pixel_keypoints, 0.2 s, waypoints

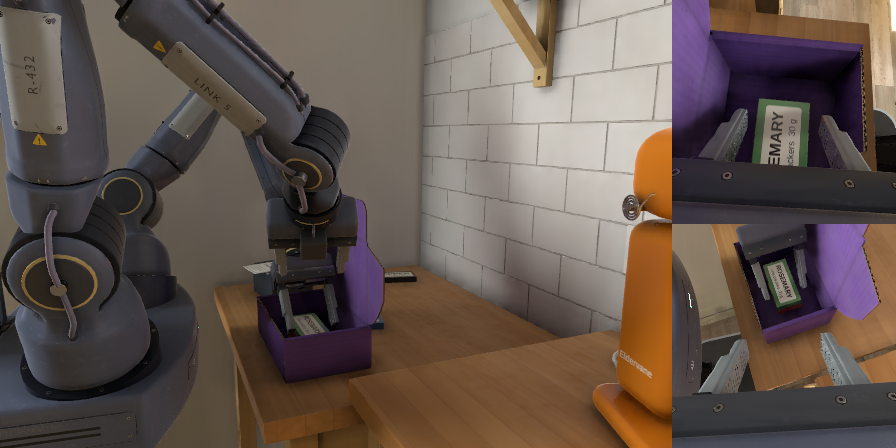R -34 57 705, -4 61 79, 100 -3 8, 70. L -43 174 897, 21 89 -41, -94 7 -32, 70. Base. Camera 403, -1 -98 -19

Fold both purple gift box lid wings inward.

R476479500 L460525491446620491495611490 B500500500
